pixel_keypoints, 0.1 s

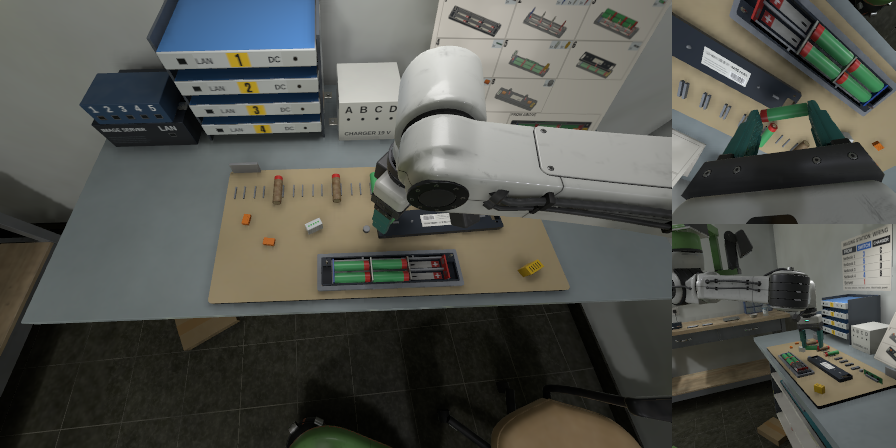R 103 -23 439, 3 39 92, -69 68 -27, 64. Base. Head 18 65. Camera 472, 0 -42 -91

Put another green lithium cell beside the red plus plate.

R590450461588486461552520481 B500500500
